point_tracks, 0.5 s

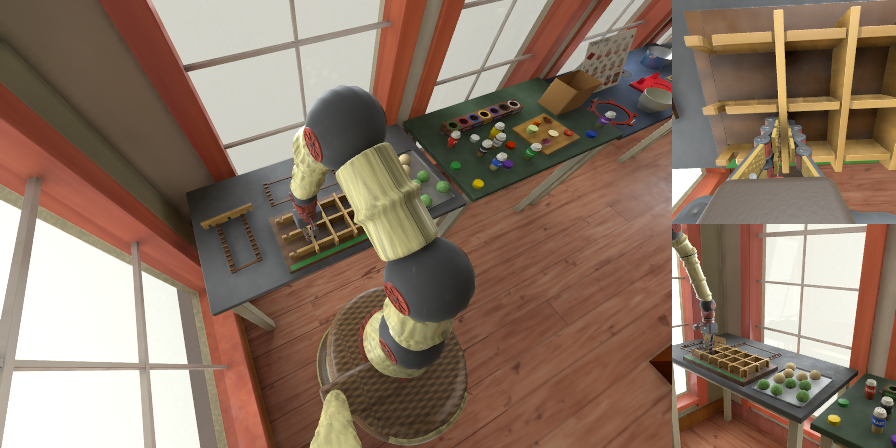R -98 45 978, -1 50 87, 90 -37 22, 9. Base. Camera 1726, 0 -50 -87
0: (307.4, 218.7, 0.875)
1: (306.7, 235.8, 0.975)
2: (313.6, 233.0, 0.982)
base: (0.000, 0.000, 0.000)

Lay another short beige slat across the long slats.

0: (307.4, 218.9, 0.875)
1: (305.1, 236.7, 0.974)
2: (315.1, 232.6, 0.984)
